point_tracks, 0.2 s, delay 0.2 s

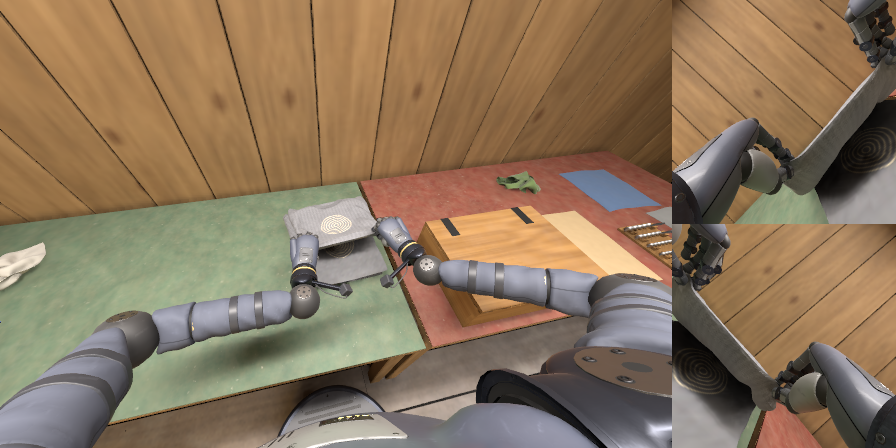R 132 22 726, -17 -3 98, -46 -88 -11, 0, tips 17 37 125, 21 53 127, 2 50 126, -13 47 122, -27 49 109. L -82 63 689, -17 -3 98, -8 100 1, 0, tips 13 -36 124, 22 -50 126, 9 -52 127, -12 -48 122, -28 -49 109. Base. Head -12 48. Camera 1498, 0 -67 -74
0: (391.3, 232.6, 0.608)
1: (377.0, 232.6, 0.727)
2: (374.3, 227.2, 0.725)
3: (0.017, 0.037, 0.125)
4: (0.021, 0.053, 0.127)
5: (0.002, 0.050, 0.126)
6: (-0.013, 0.047, 0.122)
7: (-0.027, 0.049, 0.109)
10: (310.8, 248.9, 0.571)
11: (308.0, 246.7, 0.689)
12: (308.5, 240.2, 0.689)
13: (0.013, -0.036, 0.124)
14: (0.022, -0.050, 0.126)
15: (0.009, -0.052, 0.127)
16: (-0.012, -0.048, 0.122)
17: (-0.028, -0.049, 0.109)
base: (0.000, 0.000, 0.000)
head: (-0.208, 0.838)

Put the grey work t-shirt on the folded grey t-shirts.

0: (394.0, 247.2, 0.611)
1: (379.3, 245.3, 0.730)
2: (376.7, 239.9, 0.728)
3: (0.019, 0.071, 0.107)
4: (0.019, 0.029, 0.115)
5: (0.005, 0.039, 0.120)
10: (313.6, 264.9, 0.574)
11: (310.2, 260.3, 0.693)
12: (310.8, 253.8, 0.693)
13: (0.019, -0.068, 0.108)
14: (0.019, -0.029, 0.116)
15: (0.005, -0.039, 0.120)
16: (-0.012, -0.047, 0.122)
